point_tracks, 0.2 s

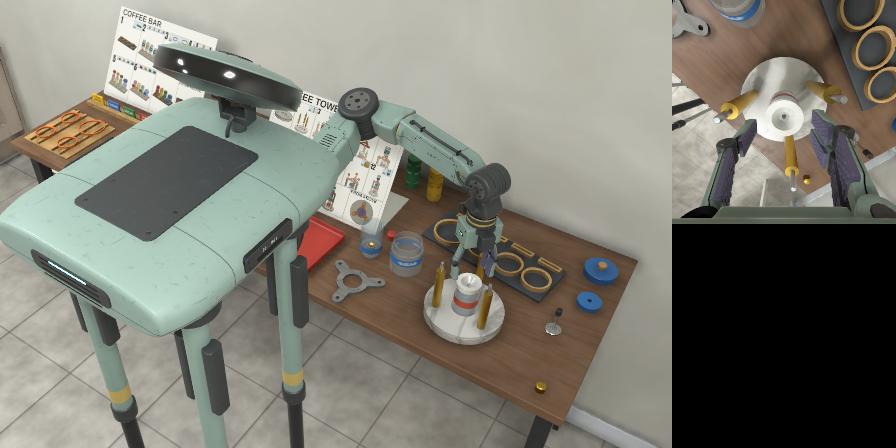R 306 102 1556, -1 75 66, 96 -18 22, 68. Base. Camera 1253, 2 -75 -66
0: (478.0, 228.6, 1.476)
1: (452.3, 271.9, 1.546)
2: (487.9, 264.4, 1.565)
base: (0.000, 0.000, 0.000)

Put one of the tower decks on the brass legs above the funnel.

0: (475.7, 207.1, 1.449)
1: (456.6, 250.7, 1.522)
2: (478.8, 246.2, 1.534)
